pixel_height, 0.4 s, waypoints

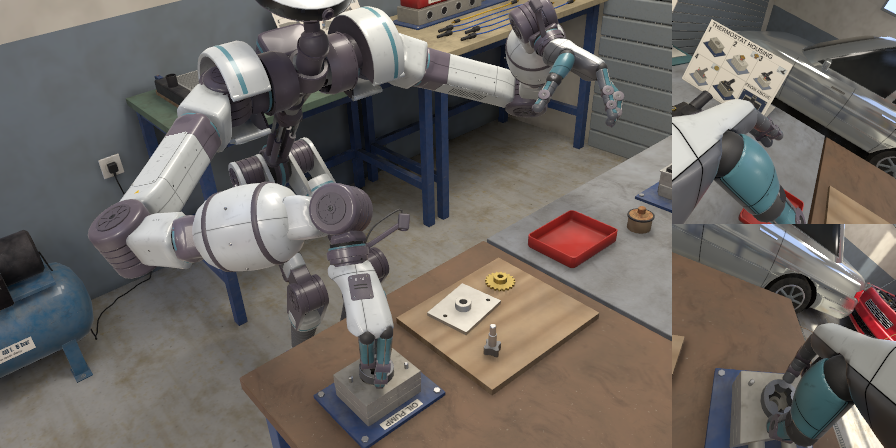R -13 732 741, -1 100 0, 11 0 -99, 31, tips 22 23 153, 22 93 155, 9 55 79. L 432 538 1213, -31 61 -73, -94 -12 31, 119, tips 21 13 152, 30 -130 154, 6 -130 154. Camera 810, -6 53 85, 99 11 0

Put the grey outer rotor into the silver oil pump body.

R375362077500500495485t501519497i502482497m500499501 L574108272
